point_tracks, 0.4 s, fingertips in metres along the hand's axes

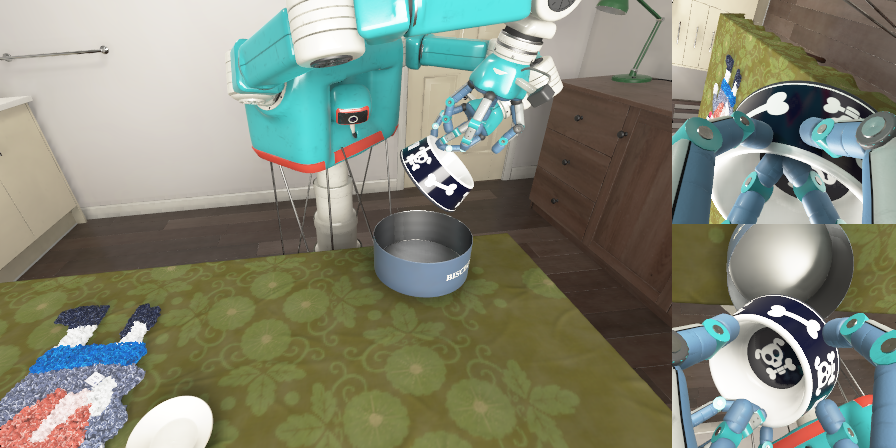R 230 -149 591, -20 73 65, -83 -48 28, 70, tips 0 -44 123, 40 0 123, 0 40 123, -39 0 124. L 218 -171 738, -83 51 25, 17 -19 97, 15, tips 0 22 120, 18 0 120, 0 -6 120, -5 0 120. Camera 1235, -7 -85 -52
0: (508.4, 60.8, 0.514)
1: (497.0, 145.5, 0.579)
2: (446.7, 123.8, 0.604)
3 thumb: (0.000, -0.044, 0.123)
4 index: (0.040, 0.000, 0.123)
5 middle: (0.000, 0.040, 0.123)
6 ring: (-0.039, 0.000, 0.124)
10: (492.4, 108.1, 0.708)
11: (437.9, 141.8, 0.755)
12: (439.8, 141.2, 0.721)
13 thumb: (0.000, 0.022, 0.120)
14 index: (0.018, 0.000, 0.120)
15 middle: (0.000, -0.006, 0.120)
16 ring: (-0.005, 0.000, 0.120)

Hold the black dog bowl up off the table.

0: (536.3, 84.3, 0.517)
1: (504.9, 161.7, 0.592)
2: (467.9, 134.8, 0.613)
3 thumb: (0.000, -0.036, 0.123)
4 index: (0.033, 0.000, 0.123)
5 middle: (0.000, 0.032, 0.122)
6 ring: (-0.033, 0.000, 0.123)
10: (492.5, 107.6, 0.708)
11: (438.4, 141.2, 0.747)
12: (439.5, 140.9, 0.727)
13 thumb: (0.000, 0.004, 0.110)
14 index: (-0.007, 0.000, 0.103)
15 middle: (0.000, 0.021, 0.096)
16 ring: (0.020, 0.000, 0.096)
